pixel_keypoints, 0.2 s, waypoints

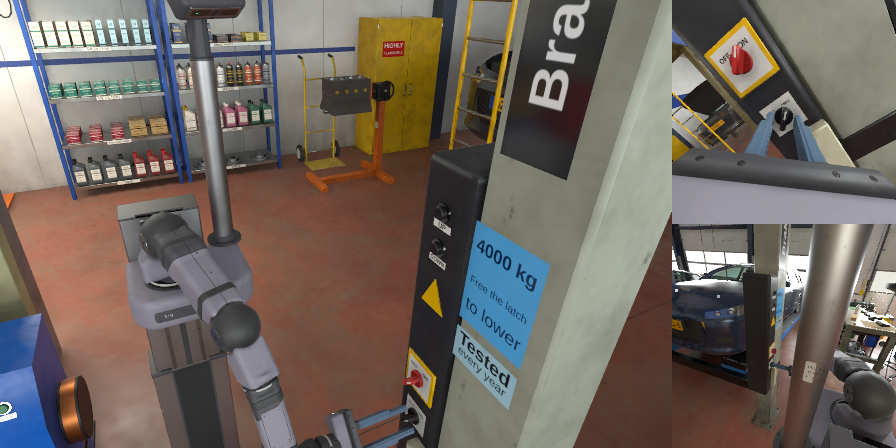R 151 437 963, 90 -18 39, 29 92 -25, 36. Camera 1737, 1 -88 -47

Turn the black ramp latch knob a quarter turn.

R521821504564771503572810504
